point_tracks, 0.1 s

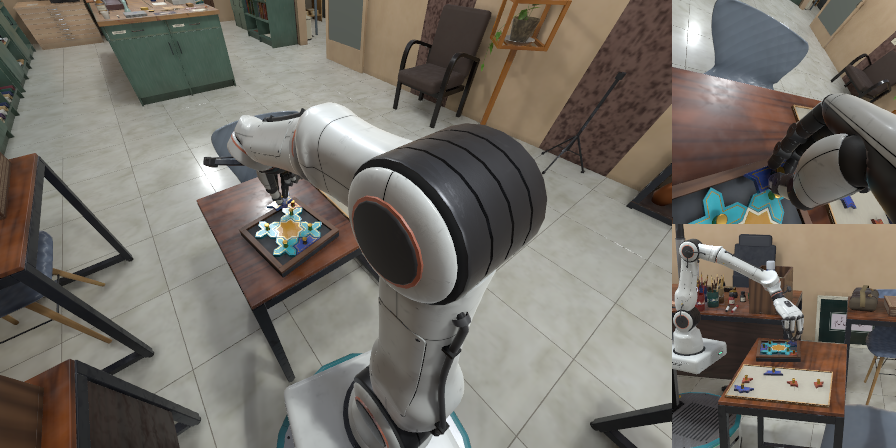R -167 -83 782, 1 66 75, 2 -75 66, 4, tips 21 54 177, 34 78 178, 9 80 178, -14 58 90, -31 56 81. Base. Camera 612, 0 -69 -73
0: (270.8, 160.9, 0.693)
1: (277.9, 197.6, 0.775)
2: (279.3, 192.2, 0.790)
3: (0.021, 0.054, 0.177)
4: (0.034, 0.078, 0.178)
5: (0.009, 0.080, 0.178)
6: (-0.014, 0.058, 0.090)
7: (-0.031, 0.056, 0.081)
base: (0.000, 0.000, 0.000)

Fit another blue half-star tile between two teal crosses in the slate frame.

0: (263.4, 169.7, 0.692)
1: (271.1, 205.3, 0.775)
2: (272.3, 200.6, 0.788)
3: (0.021, 0.056, 0.176)
4: (0.033, 0.075, 0.178)
5: (0.009, 0.079, 0.177)
7: (-0.030, 0.056, 0.081)
